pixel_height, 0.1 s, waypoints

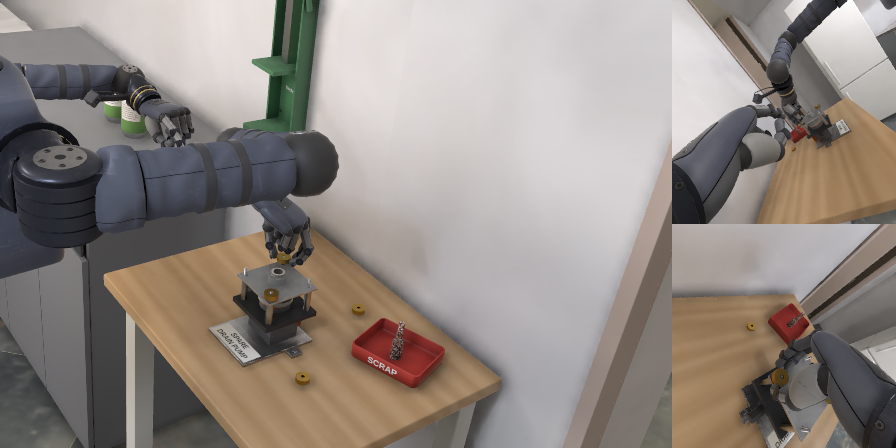R 6 824 1298, 0 100 0, 95 0 -31, 24, tips 14 27 124, 24 65 125, 6 67 125, -10 43 56, -22 42 51. L -231 757 1515, 43 77 -47, -52 64 57, 0, tips 32 -78 95, 29 -109 121, 6 -40 64, -10 -38 59, -22 -37 55. Camera 958, 6 50 86, 99 -12 0

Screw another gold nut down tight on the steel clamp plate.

R283254135500426500502t500499500i500501500m500500500r500500504l501498503 L175156201499500500500t500499499i500499501m500501500r500500500l500500500
